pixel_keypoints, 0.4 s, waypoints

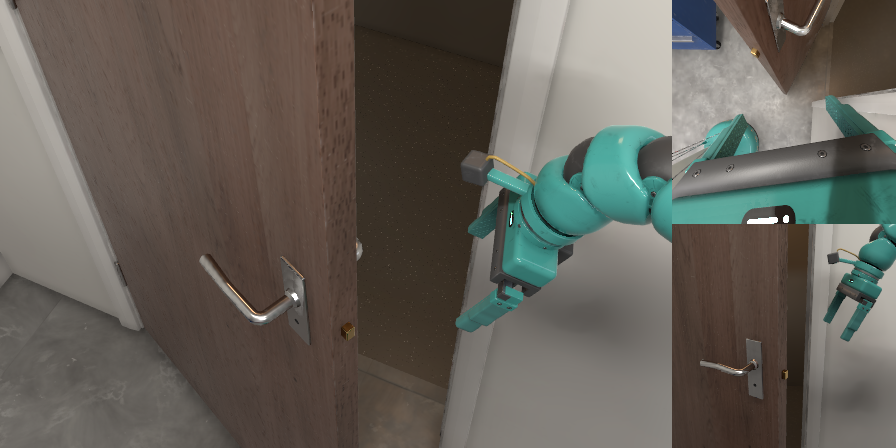R 150 53 937, -40 46 79, 19 -81 56, 110. Camera 1881, -3 -60 -80

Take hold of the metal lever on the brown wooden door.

R690561570625702566637556561
